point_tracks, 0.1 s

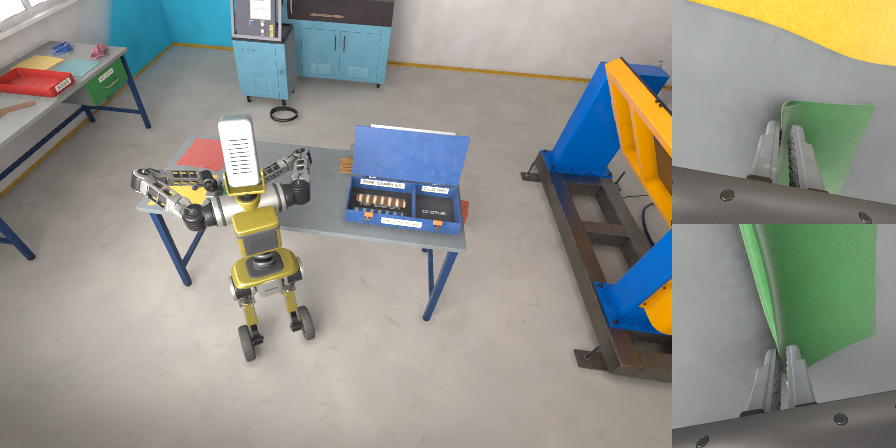R -397 -111 1953, 3 40 92, 14 -91 39, 8. L -616 -138 1970, 3 39 92, 14 -91 39, 11. Base. Camera 1386, 2 -68 -73
0: (254.3, 191.1, 1.842)
1: (258.9, 204.3, 1.947)
2: (260.1, 199.6, 1.958)
10: (211.4, 186.0, 1.859)
11: (219.6, 194.5, 1.976)
12: (218.1, 199.6, 1.964)
base: (0.000, 0.000, 0.000)

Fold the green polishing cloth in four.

0: (254.0, 191.0, 1.839)
1: (258.3, 205.2, 1.941)
2: (260.0, 198.4, 1.957)
10: (211.1, 186.1, 1.856)
11: (219.6, 193.8, 1.974)
12: (217.6, 200.4, 1.958)
